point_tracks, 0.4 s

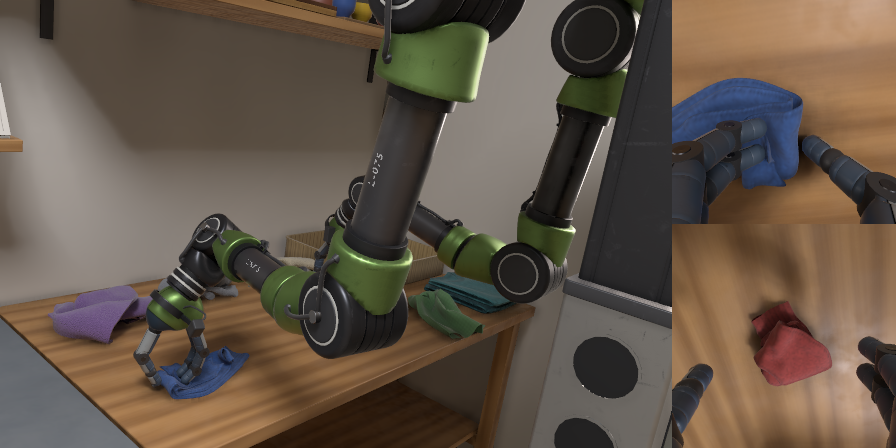R -2 132 1311, -14 96 24, 63 27 -73, 116, tips 0 -67 145, 12 67 147, -12 67 147. L -273 248 996, -13 96 23, -82 3 -58, 28, tips 0 23 146, 12 -22 146, -12 -22 146. Base. Camera 533, 13 -96 -23
0: (341.8, 230.6, 1.282)
1: (314.9, 273.4, 1.360)
2: (354.8, 294.9, 1.261)
3: (0.000, -0.067, 0.145)
4: (0.012, 0.067, 0.147)
5: (-0.012, 0.067, 0.147)
10: (174.5, 305.9, 0.969)
11: (154.9, 376.4, 0.982)
12: (183.6, 371.3, 1.010)
13: (0.000, 0.023, 0.146)
14: (0.012, -0.022, 0.146)
15: (-0.012, -0.022, 0.146)
base: (0.000, 0.000, 0.000)

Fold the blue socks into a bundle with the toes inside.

0: (341.8, 230.6, 1.282)
1: (314.9, 273.4, 1.360)
2: (354.8, 294.8, 1.261)
3: (0.000, -0.066, 0.146)
4: (0.012, 0.066, 0.147)
5: (-0.012, 0.066, 0.147)
10: (175.7, 307.5, 0.971)
11: (157.8, 377.6, 0.986)
12: (183.0, 373.2, 1.010)
13: (0.000, 0.021, 0.146)
14: (0.012, -0.021, 0.146)
15: (-0.012, -0.021, 0.146)
